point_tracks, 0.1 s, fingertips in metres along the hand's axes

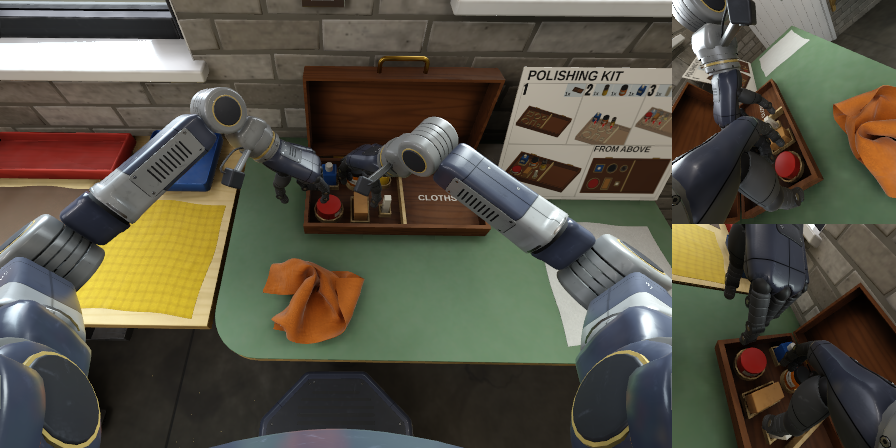R 52 -74 700, 0 51 86, -65 -65 39, 72, tips 15 3 124, 24 90 125, 7 90 125, -10 40 66, -21 39 59. L -65 -52 662, 0 52 86, -100 0 0, 43, tips 15 -7 124, 15 -86 125, 6 -44 74, -10 -40 66, -21 -39 60. Base. Head 0 59. Camera 676, 0 -52 -86
0: (363.1, 149.3, 0.597)
1: (373.9, 202.1, 0.682)
2: (345.2, 176.1, 0.718)
3 thumb: (0.015, 0.003, 0.124)
4 index: (0.024, 0.090, 0.125)
5 middle: (0.007, 0.090, 0.125)
6 ring: (-0.010, 0.040, 0.066)
7 little: (-0.021, 0.039, 0.059)
10: (297.3, 156.8, 0.560)
11: (287.8, 197.5, 0.662)
12: (318.5, 197.5, 0.662)
13 thumb: (0.015, -0.007, 0.124)
14 index: (0.015, -0.086, 0.125)
15 middle: (0.006, -0.044, 0.074)
16 ring: (-0.010, -0.040, 0.066)
17 little: (-0.021, -0.039, 0.060)
base: (0.000, 0.000, 0.000)
head: (-0.001, 1.025)

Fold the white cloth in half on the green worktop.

0: (390.7, 151.7, 0.592)
1: (400.3, 202.8, 0.679)
2: (365.8, 180.2, 0.711)
5 middle: (0.007, 0.089, 0.125)
7 little: (-0.021, 0.040, 0.059)
10: (321.6, 174.3, 0.546)
11: (308.1, 213.3, 0.648)
12: (339.5, 212.9, 0.649)
16 ring: (-0.010, -0.040, 0.065)
17 little: (-0.021, -0.039, 0.059)
